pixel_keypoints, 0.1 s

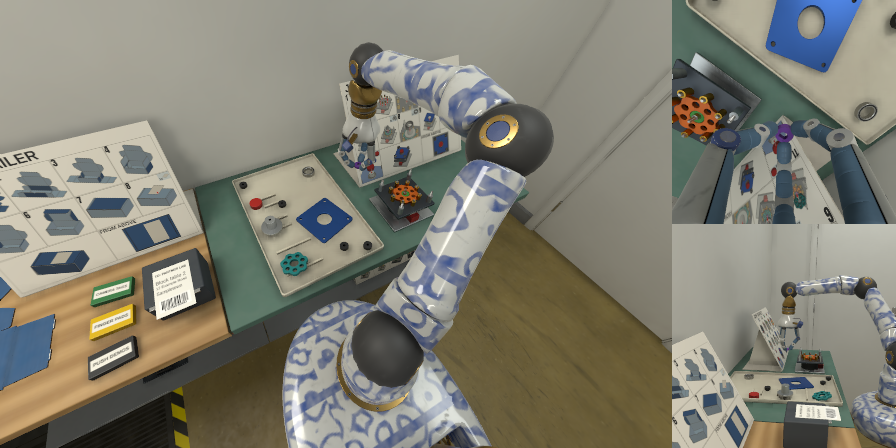R 62 -170 736, 0 59 81, -58 -66 48, 19, tips 0 -17 147, 15 9 146, -15 9 146. Base. Camera 613, 0 -60 -80

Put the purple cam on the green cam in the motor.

R546351472543415479536407470t500501500i497498499m503499499 B500500500
